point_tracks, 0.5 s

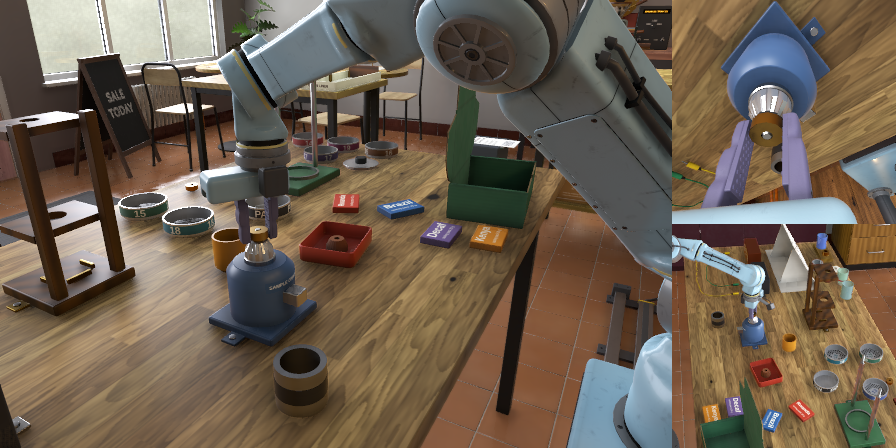R -92 7 678, 0 92 38, 88 -19 44, 25. Camera 401, -1 -92 -39
0: (260.8, 139.0, 0.632)
1: (249.9, 231.3, 0.668)
2: (281.9, 224.8, 0.688)

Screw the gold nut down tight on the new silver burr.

0: (261.6, 137.0, 0.631)
1: (245.3, 230.6, 0.664)
2: (287.7, 221.8, 0.691)
